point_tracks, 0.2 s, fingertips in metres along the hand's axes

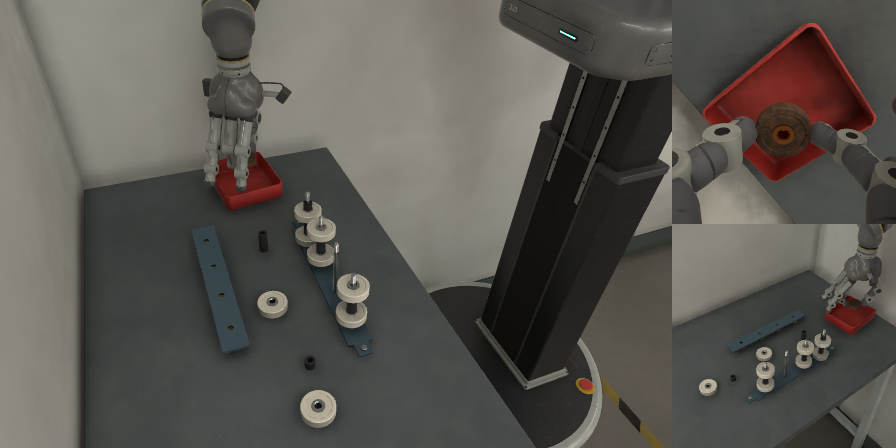R -187 -143 1035, -2 77 64, -22 62 -76, 42, tips 0 -34 175, 30 95 177, 0 31 178, -30 102 174. Base. Camera 629, 2 -77 -63
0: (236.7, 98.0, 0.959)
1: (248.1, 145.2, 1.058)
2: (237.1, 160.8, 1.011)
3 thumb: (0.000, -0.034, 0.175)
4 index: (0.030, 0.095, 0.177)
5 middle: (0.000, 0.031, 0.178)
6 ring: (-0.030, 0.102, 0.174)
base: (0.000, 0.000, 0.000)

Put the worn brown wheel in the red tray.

0: (237.7, 101.5, 0.962)
1: (247.4, 149.9, 1.056)
2: (239.2, 161.9, 1.021)
3 thumb: (0.000, -0.019, 0.171)
4 index: (0.030, 0.096, 0.176)
5 middle: (0.000, 0.008, 0.170)
6 ring: (-0.030, 0.108, 0.170)
